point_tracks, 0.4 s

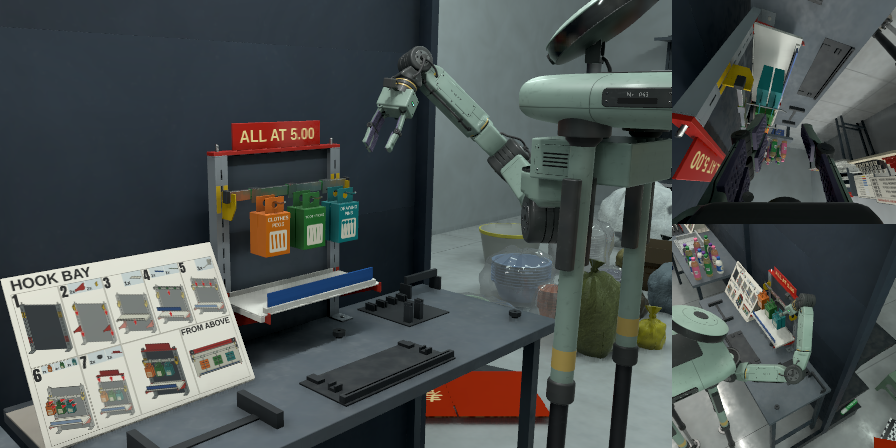R 107 -197 1622, -38 87 -32, 84 19 -51, 44. Base. Camera 575, 0 -98 -19
0: (396.5, 101.8, 1.661)
1: (367.6, 140.1, 1.639)
2: (390.7, 143.3, 1.606)
base: (0.000, 0.000, 0.000)

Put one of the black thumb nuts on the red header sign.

0: (420.5, 129.6, 1.682)
1: (396.9, 170.3, 1.657)
2: (421.8, 173.5, 1.634)
